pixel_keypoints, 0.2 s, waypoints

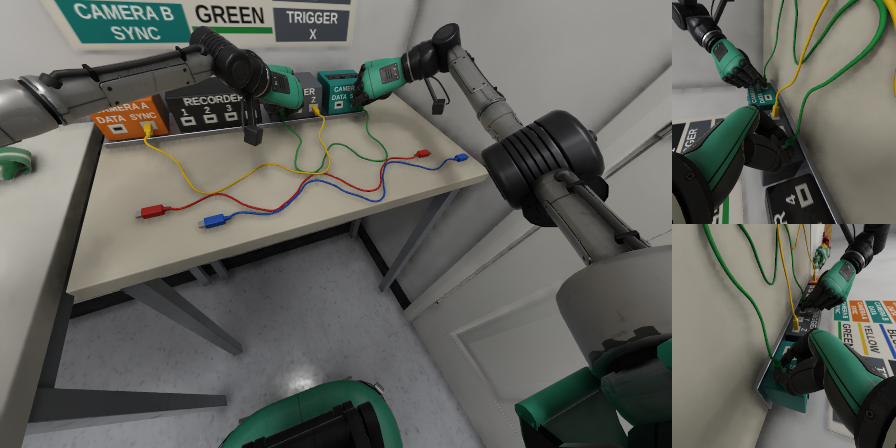R 64 -326 606, -39 -8 92, -89 31 -34, 0, tips 18 38 123, 17 59 126, 7 45 63, -10 43 56, -22 41 51. L -130 -265 535, -35 -11 93, -92 24 -31, 0, tips 17 -38 123, 16 -58 126, 7 -45 63, -10 -43 56, -22 -42 51. Base. Camera 1136, 10 -61 -79

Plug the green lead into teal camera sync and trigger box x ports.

R549287505526318504519320504t501527487i505468484m500500500r500500500l500500500 L453303508441336506449335506t501471486i506533483m500500501r500500500l501500501 B501500501
